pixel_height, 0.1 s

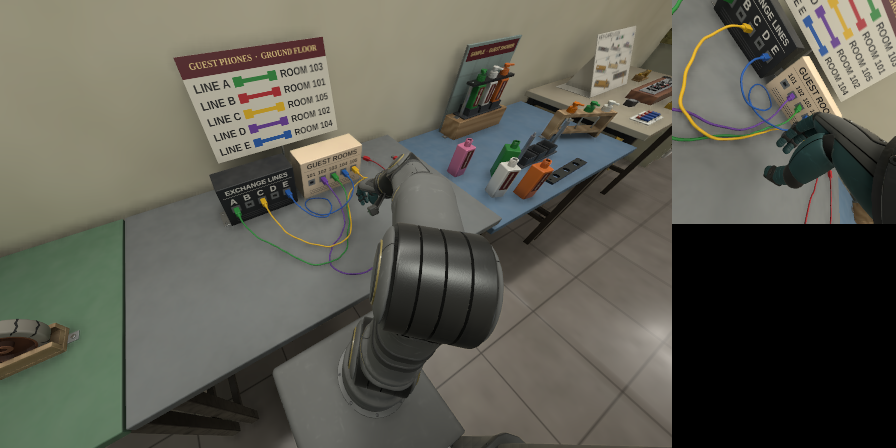R 91 479 485, 11 99 10, -55 -2 84, 29, tips 13 19 104, 18 60 105, 4 60 105. Base. Camera 580, 0 75 66, 100 0 0

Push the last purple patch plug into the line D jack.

R389205099504475493499t500500500i500499500m500500500
